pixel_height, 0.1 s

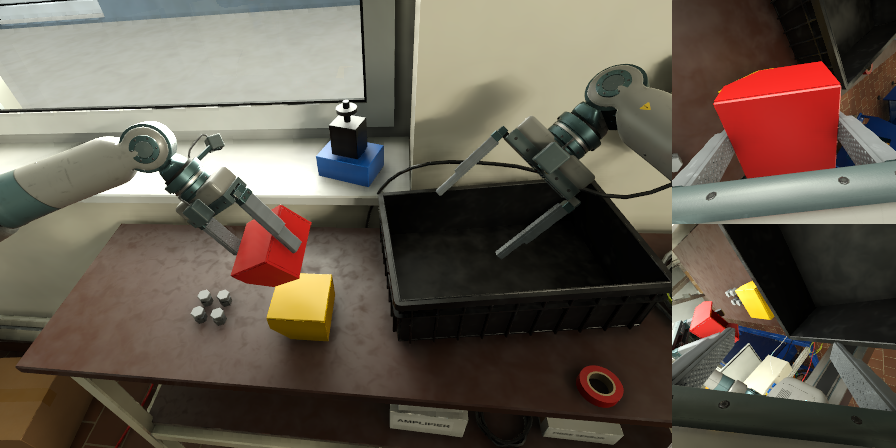R 183 455 474, -73 65 -20, 62 52 -58, 128. L -160 501 472, 59 79 -17, 74 -61 -29, 110. Camera 684, -6 68 73, 100 9 0

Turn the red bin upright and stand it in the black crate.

R462220235489511521500 L312242205505505474490
